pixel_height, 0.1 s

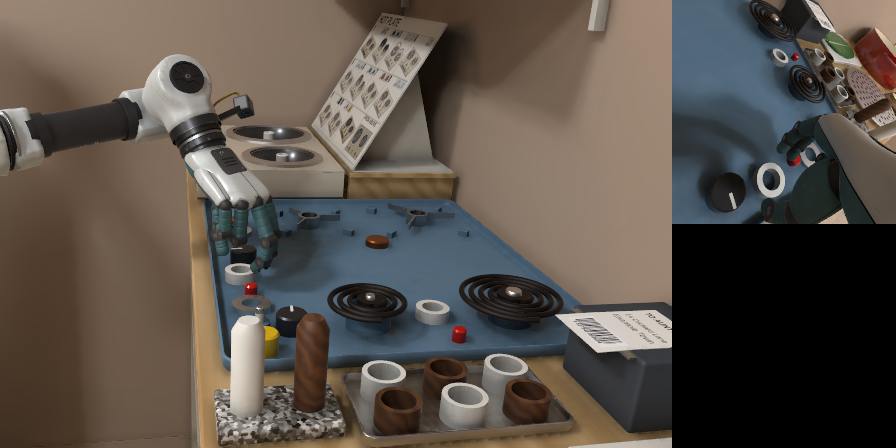R -101 328 840, 0 100 0, 79 0 -61, 52, tips 15 13 124, 23 80 125, 6 81 126, -10 40 66, -22 39 59. Base. Camera 369, 2 32 95, 100 -6 0

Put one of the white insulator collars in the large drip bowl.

R240261028500500500493t500506500i500495500m500494500r500500500l500500500 B500500500
